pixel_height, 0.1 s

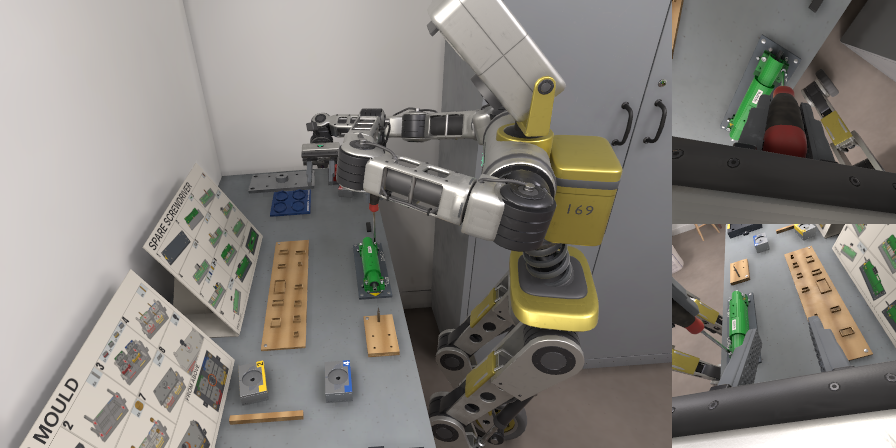R -83 567 1165, -5 47 -88, -100 0 5, 50. L 63 579 1074, 0 100 0, 94 0 33, 29. Base. Camera 758, -4 52 85, 100 7 0

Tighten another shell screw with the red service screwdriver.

R319179192 L372194182500463500493 B500500500
